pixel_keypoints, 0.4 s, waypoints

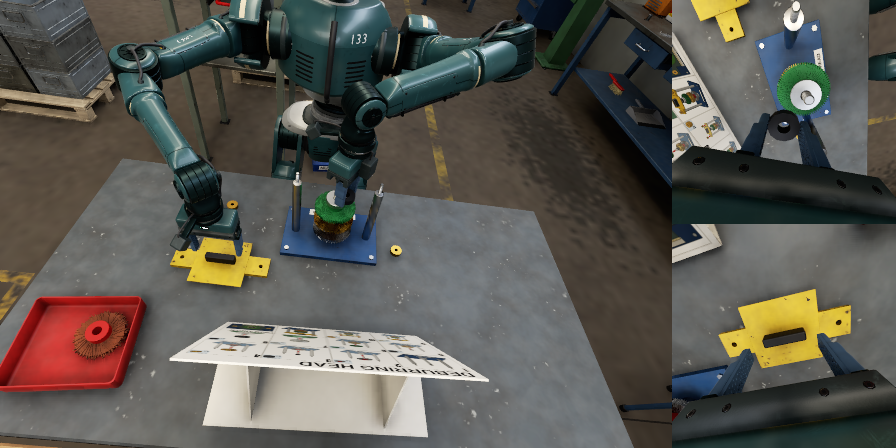R -271 54 739, -11 61 78, -99 -12 -5, 89. L 22 -64 697, -12 63 77, 54 -61 58, 40. Base. Camera 713, 12 -62 -78

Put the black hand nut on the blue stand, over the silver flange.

R371484499 L510369543505424535500446542
